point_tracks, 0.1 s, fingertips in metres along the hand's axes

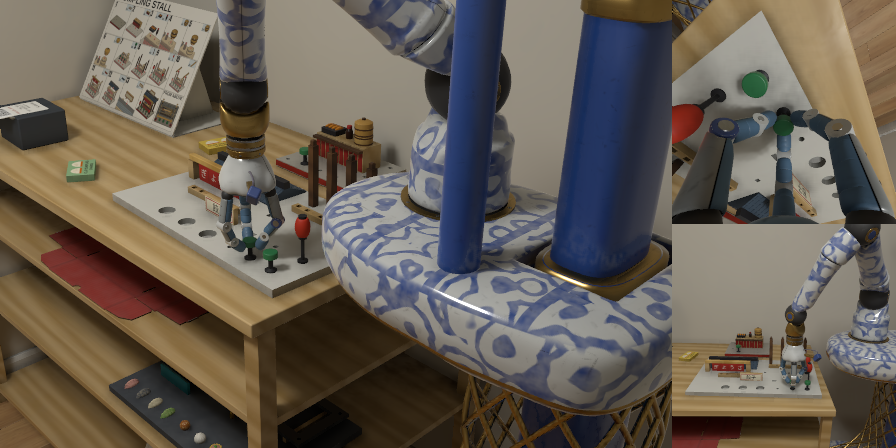R -140 25 1337, -1 91 42, -95 -14 27, 19, tips 0 -18 146, 15 8 147, -15 9 147. Base. Camera 647, 1 -90 -43
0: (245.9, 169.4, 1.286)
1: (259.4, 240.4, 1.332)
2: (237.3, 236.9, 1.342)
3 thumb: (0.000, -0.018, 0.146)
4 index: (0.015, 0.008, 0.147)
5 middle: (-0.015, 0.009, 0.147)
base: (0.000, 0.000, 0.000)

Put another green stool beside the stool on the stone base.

0: (245.7, 166.5, 1.284)
1: (255.0, 237.1, 1.332)
2: (241.3, 235.0, 1.338)
3 thumb: (0.000, -0.010, 0.143)
4 index: (0.005, 0.003, 0.142)
5 middle: (-0.004, 0.003, 0.142)
